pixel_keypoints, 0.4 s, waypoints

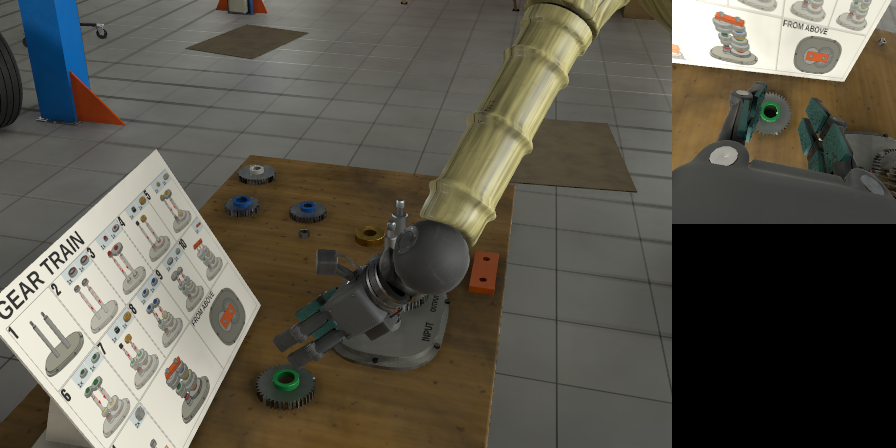R -42 148 971, -66 47 59, 41 -43 80, 54. Base. Camera 688, 1 -88 -48

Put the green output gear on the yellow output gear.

R506618506434698503458651504 B500500500
